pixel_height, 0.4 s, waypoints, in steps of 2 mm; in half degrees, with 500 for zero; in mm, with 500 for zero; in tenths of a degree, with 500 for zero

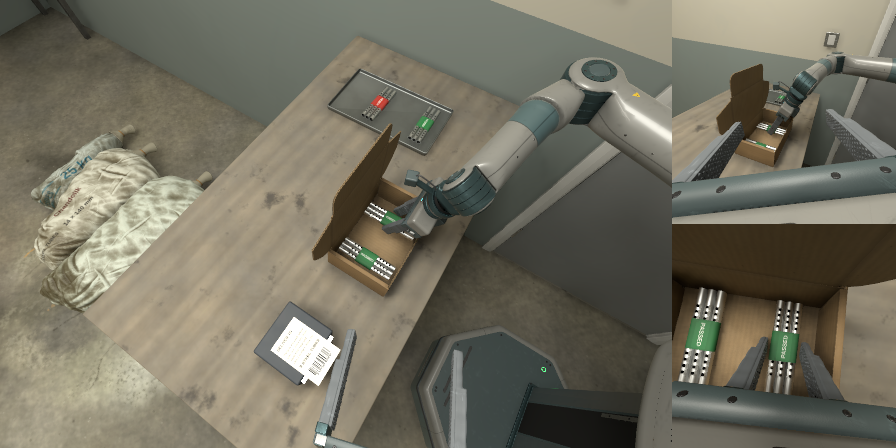R 158 727 357, -34 91 22, 55 0 84, 50. L 94 456 30, 27 25 93, 95 -24 -21, 128. Base. Camera 1607, 1 90 43, 100 -2 0

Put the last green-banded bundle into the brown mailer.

R395216450500501500500 L401350576500500500500 B501500500
